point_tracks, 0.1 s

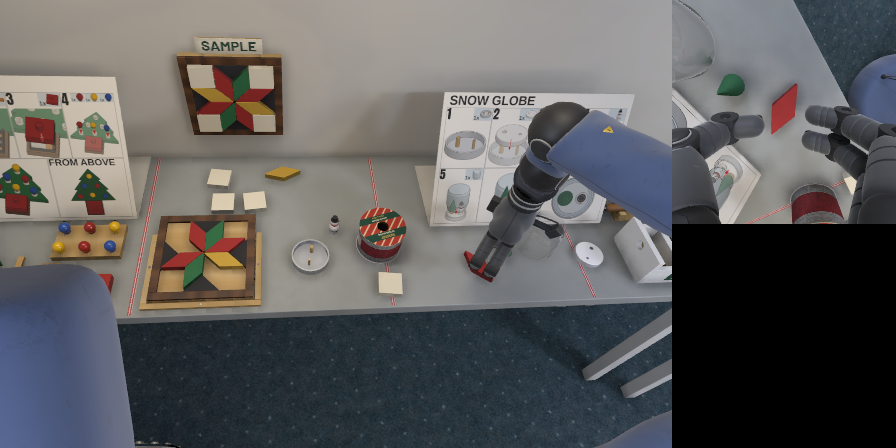R 319 63 975, -8 59 81, -55 65 -52, 40, tips 0 -32 158, 15 30 160, -15 31 160. Base. Camera 859, 7 -59 -80
0: (510.3, 219.2, 0.878)
1: (493.9, 243.9, 0.990)
2: (483.0, 263.4, 0.959)
3: (0.000, -0.032, 0.158)
4: (0.015, 0.030, 0.160)
5: (-0.015, 0.031, 0.160)
base: (0.000, 0.000, 0.000)

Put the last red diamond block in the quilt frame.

0: (506.4, 224.9, 0.894)
1: (490.3, 249.4, 1.005)
2: (480.4, 267.1, 0.977)
3: (0.000, -0.028, 0.158)
4: (0.015, 0.027, 0.160)
5: (-0.015, 0.028, 0.160)
